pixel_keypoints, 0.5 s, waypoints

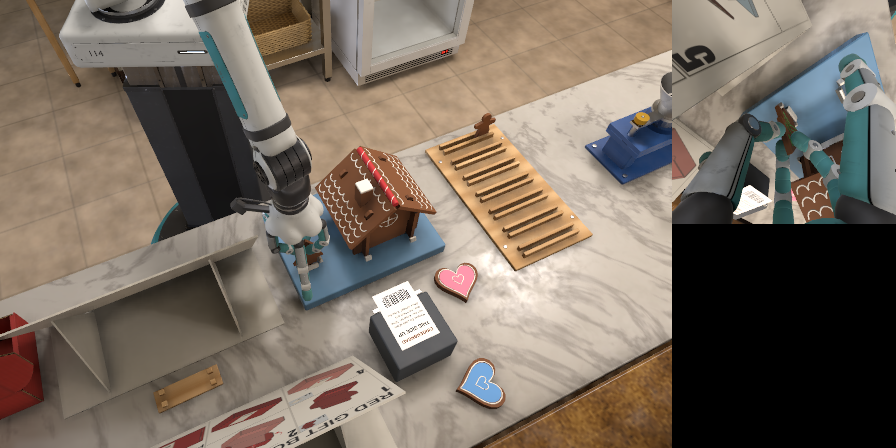R -67 44 959, 5 55 84, 89 -40 21, 12, tips 0 -11 144, 93 -30 143, 11 12 145, -10 11 145, -98 -32 141. Base. Camera 927, -2 -55 -83

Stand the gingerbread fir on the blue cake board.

R457482503t500497501i506498497m498500500r501501500l495498496 B500500500
